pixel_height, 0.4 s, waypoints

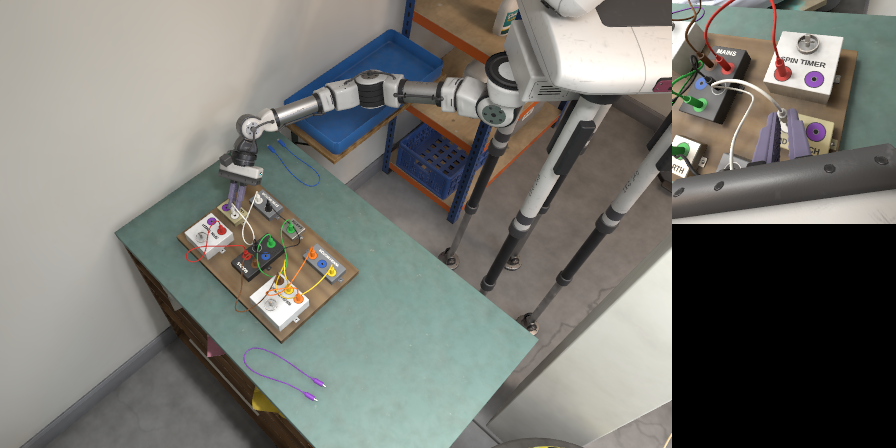R -259 1303 893, -21 70 -68, -95 0 30, 10. Base. Camera 1385, 2 84 54, 100 -2 0

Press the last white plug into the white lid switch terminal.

R234205077500500500490 B500500500
